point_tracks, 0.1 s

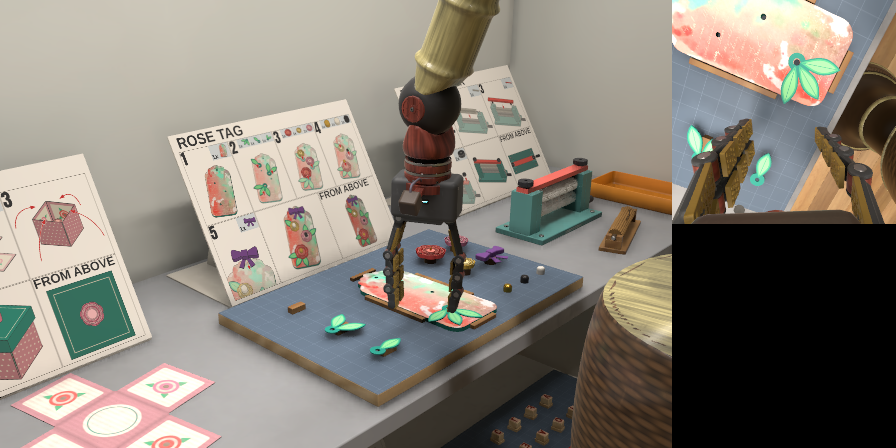R 127 102 1163, 1 94 35, 94 11 -32, 70. Camera 582, -1 -94 -34
0: (425.5, 215.1, 1.121)
1: (393.1, 289.4, 1.177)
2: (454.4, 297.8, 1.148)

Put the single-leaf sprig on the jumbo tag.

0: (413.0, 219.6, 1.106)
1: (379.4, 299.9, 1.146)
2: (442.8, 297.9, 1.149)
